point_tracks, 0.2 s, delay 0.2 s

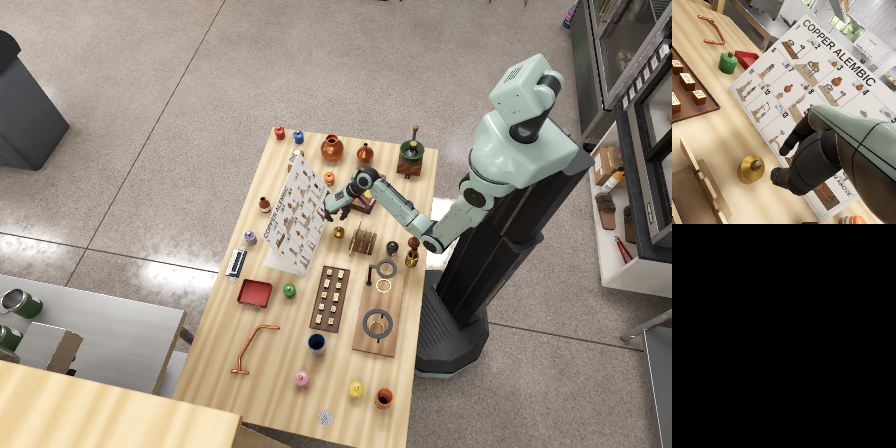R 3 -24 1799, 0 51 86, -99 12 -7, 12, tips 19 34 149, 21 78 150, 8 53 90, -13 49 80. Base. Camera 1634, -3 -51 -86
0: (335.5, 201.5, 1.696)
1: (339.3, 216.8, 1.800)
2: (331.9, 217.8, 1.798)
3: (0.019, 0.034, 0.149)
4: (0.021, 0.078, 0.150)
5: (0.008, 0.053, 0.090)
6: (-0.013, 0.049, 0.080)
base: (0.000, 0.000, 0.000)

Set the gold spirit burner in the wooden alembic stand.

0: (336.7, 209.2, 1.708)
1: (340.6, 223.8, 1.813)
2: (333.2, 224.7, 1.811)
3: (0.020, 0.034, 0.149)
